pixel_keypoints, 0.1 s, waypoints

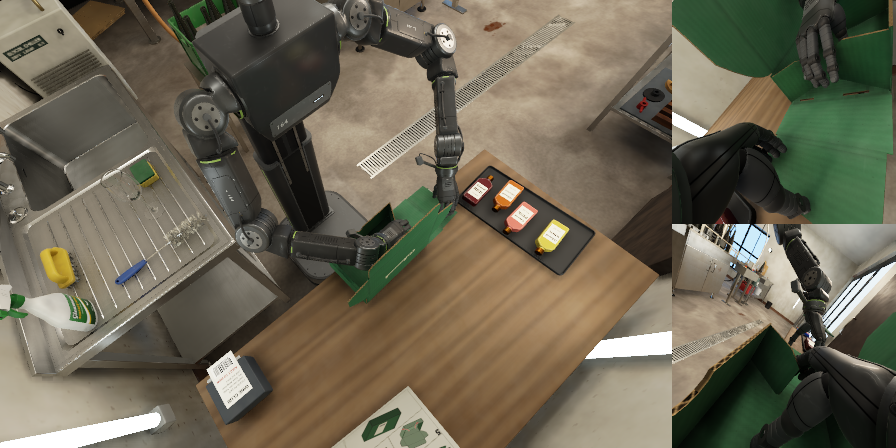R 176 29 989, 21 15 97, 72 -69 -5, 81, tips 14 -8 104, 18 89 104, 3 90 106, -11 90 102, -25 85 87. L 333 -64 1026, 7 44 90, -10 -89 44, 59, tips 13 -5 105, 17 -76 105, 3 -78 105, -10 -76 102, -23 -78 91. Base. Camera 945, -10 -42 -90

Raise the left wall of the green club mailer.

R552507510543530509566498508t496493497i500500501m500500500r500500500l500501499 L608442511596454512603489508t498502500i500501500m500495500r500500500l500500500 B500500500
